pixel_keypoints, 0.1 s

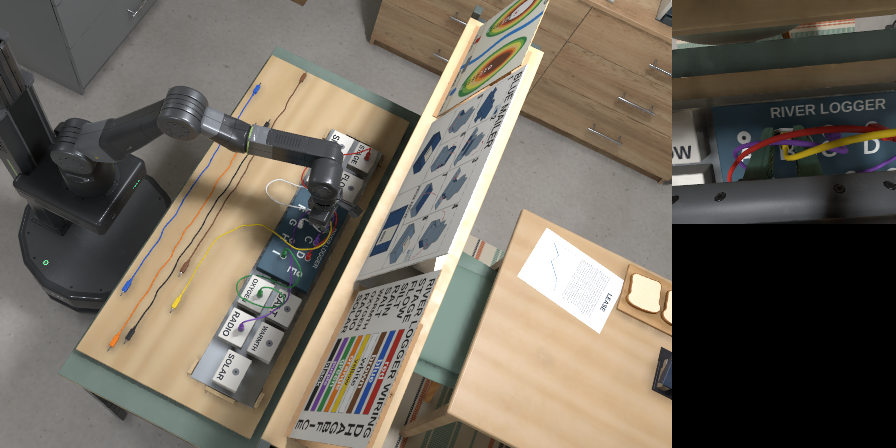R -24 0 1749, 1 47 88, -42 80 -43, 19. Base. Camera 1667, 16 -40 -90

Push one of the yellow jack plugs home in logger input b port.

R481461503491489500485506500 B500500500
